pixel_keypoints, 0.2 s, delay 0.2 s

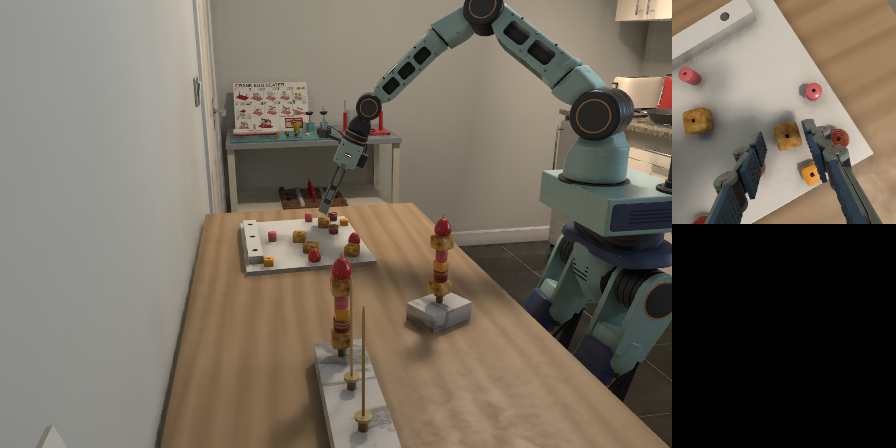R -26 -58 1547, -39 86 31, 8 -31 95, 44. Base. Camera 504, -1 -95 -31

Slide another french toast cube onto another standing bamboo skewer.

R507417504488482504491472504
